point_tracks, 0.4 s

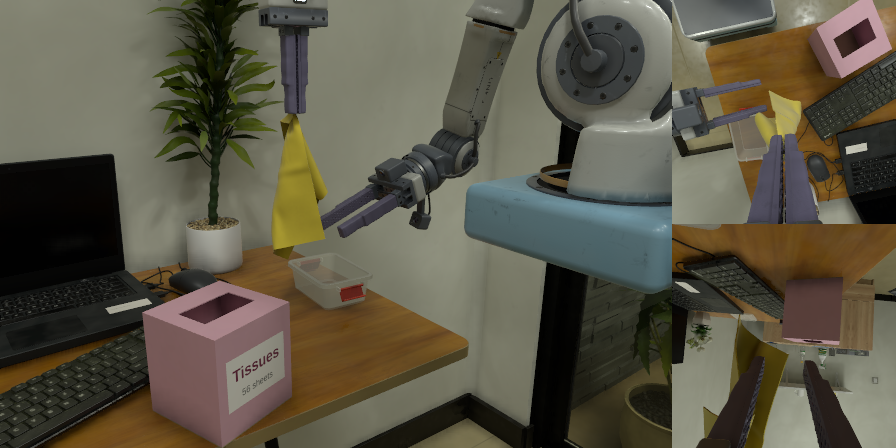R 1 1 783, -77 48 -42, 57 22 -79, 39. L -55 -160 737, 0 96 27, -88 13 -46, 2. Camera 1134, 0 -96 -27
0: (396.8, 185.6, 0.833)
1: (324.1, 219.1, 0.806)
2: (347.9, 228.4, 0.759)
10: (292.3, 7.4, 0.704)
11: (286.7, 103.7, 0.731)
12: (301.5, 103.2, 0.742)

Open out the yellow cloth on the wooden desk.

0: (386.3, 190.2, 0.822)
1: (312.1, 224.3, 0.795)
2: (335.5, 234.1, 0.748)
10: (292.3, 7.4, 0.704)
11: (287.2, 103.7, 0.732)
12: (300.9, 103.2, 0.741)
